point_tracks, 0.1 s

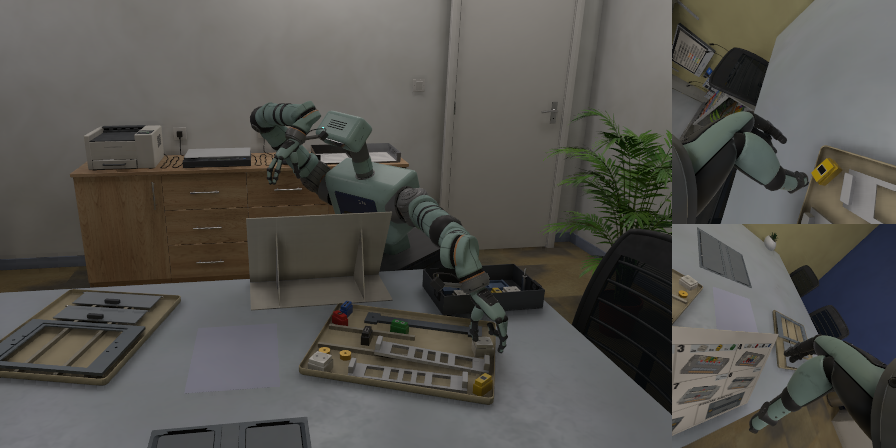R -149 -136 1680, 0 95 31, -70 22 -68, 81, tips 13 -10 103, 18 89 104, 3 90 105. L 324 253 1200, 0 95 32, -68 -23 69, 32, tips 12 -9 104, 13 -69 105, 5 -37 62. Base. Camera 742, 0 -95 -31
0: (283.9, 137.2, 1.642)
1: (297.5, 174.6, 1.714)
2: (271.9, 180.2, 1.645)
3: (0.013, -0.010, 0.103)
4: (0.018, 0.089, 0.104)
5: (0.003, 0.090, 0.105)
10: (492.4, 290.3, 1.162)
11: (476.7, 337.0, 1.218)
12: (497.9, 346.2, 1.182)
13: (0.012, -0.009, 0.104)
14: (0.013, -0.069, 0.105)
15: (0.005, -0.037, 0.062)
base: (0.000, 0.000, 0.000)

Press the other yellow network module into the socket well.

0: (283.8, 137.3, 1.642)
1: (297.5, 174.6, 1.713)
2: (271.8, 180.3, 1.645)
10: (492.3, 290.3, 1.162)
11: (476.8, 337.1, 1.217)
12: (497.9, 346.2, 1.182)
13: (0.013, -0.009, 0.104)
14: (0.012, -0.069, 0.105)
